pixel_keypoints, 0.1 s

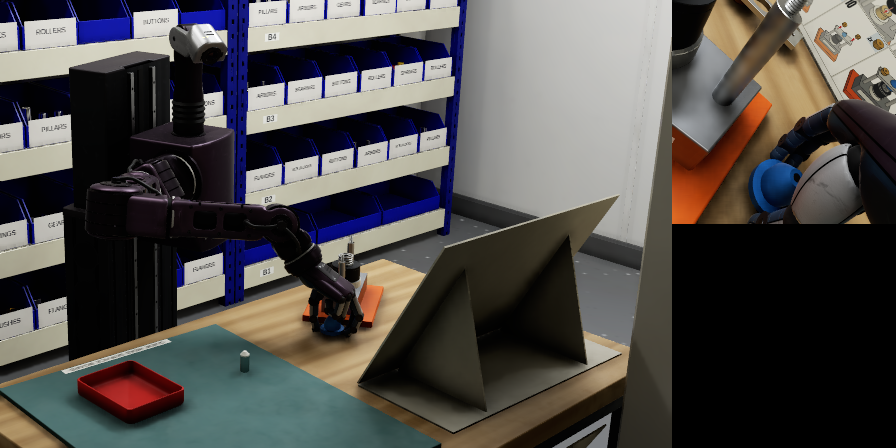R -3 171 1865, -4 95 31, 99 9 -14, 40, tips 12 9 105, 20 62 106, 5 63 105, -8 34 48, -18 33 43. Base. Camera 759, 4 -95 -31

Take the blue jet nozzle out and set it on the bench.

R500551500476648500519655500t500497500i500509500m500508500r500500503l500500503 B500500500
